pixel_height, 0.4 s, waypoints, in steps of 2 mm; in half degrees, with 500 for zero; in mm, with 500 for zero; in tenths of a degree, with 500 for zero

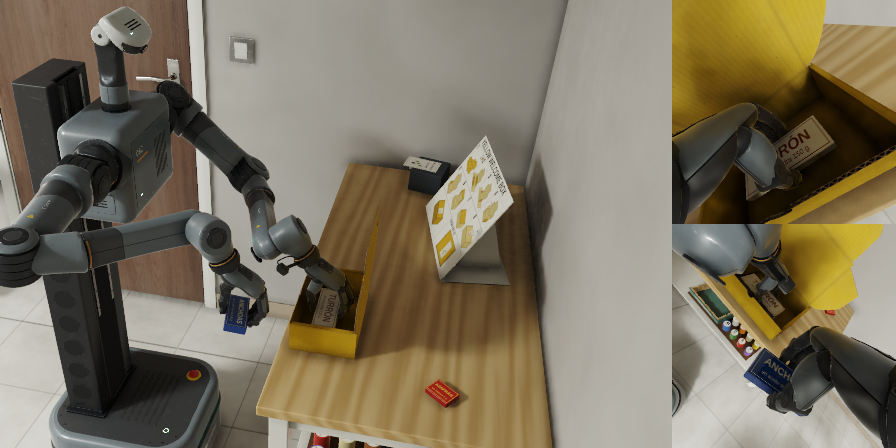R -156 954 1153, -23 97 -2, 97 23 8, 43, tips 17 12 124, 26 72 125, 6 72 124, -15 71 121. L 41 1051 1291, 0 100 0, -99 0 17, 51, tips 17 -11 123, 26 -79 125, 6 -79 124, -15 -80 121. Base. Camera 1870, 3 53 85, 100 -6 0

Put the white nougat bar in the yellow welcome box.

R239310458500500500485t501518498i499490498m500493498r500499500 L326316399500500500485t501484498i499509499m500505499r500501500 B500500500
